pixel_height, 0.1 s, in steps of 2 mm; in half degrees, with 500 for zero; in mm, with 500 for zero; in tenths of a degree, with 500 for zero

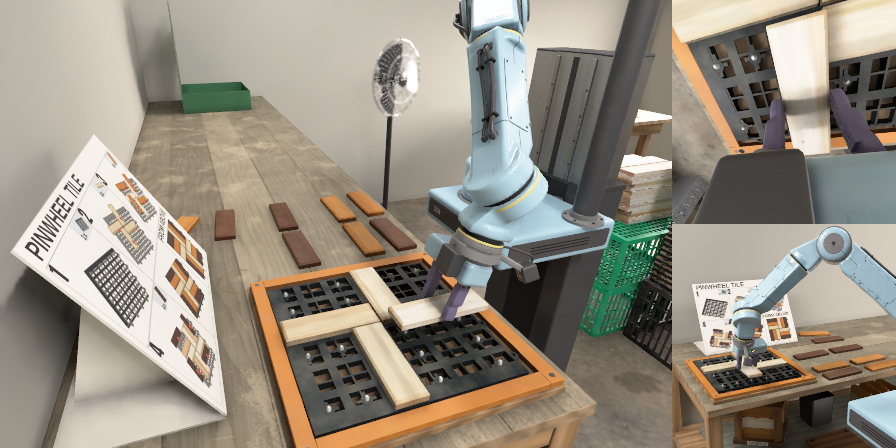R 160 376 488, -30 95 -11, -33 1 94, 45. Base. Camera 1304, 0 44 90, 100 0 0

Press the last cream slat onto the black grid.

R442314460501501500491 B500500500
